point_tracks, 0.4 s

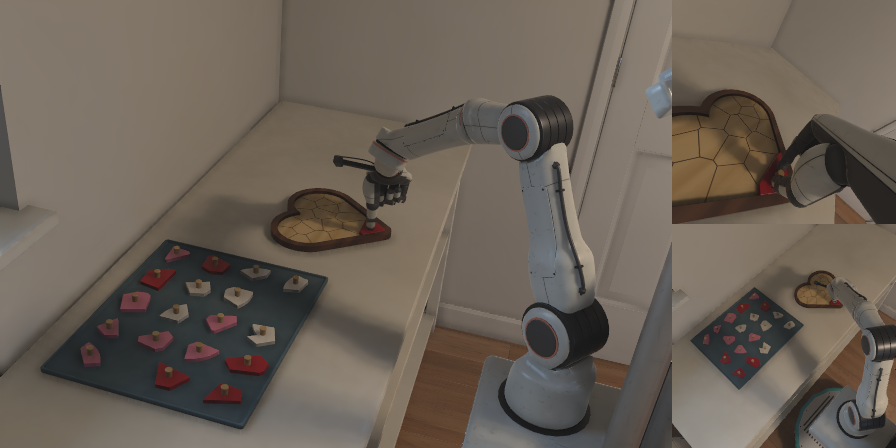R 88 -12 1928, -10 85 51, 12 -50 86, 0, tips 22 51 176, 23 82 178, 9 63 92, -14 61 81, -31 58 74. Base. Camera 1775, 7 -86 -50
0: (377.1, 175.0, 1.867)
1: (370.4, 220.2, 1.920)
2: (371.0, 216.2, 1.937)
3: (0.022, 0.051, 0.176)
4: (0.023, 0.082, 0.178)
5: (0.009, 0.063, 0.092)
6: (-0.014, 0.061, 0.081)
7: (-0.031, 0.058, 0.074)
base: (0.000, 0.000, 0.000)

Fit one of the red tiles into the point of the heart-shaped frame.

0: (377.0, 170.3, 1.860)
1: (370.3, 216.2, 1.911)
2: (371.0, 211.4, 1.931)
3: (0.022, 0.049, 0.176)
4: (0.023, 0.085, 0.177)
7: (-0.030, 0.058, 0.075)
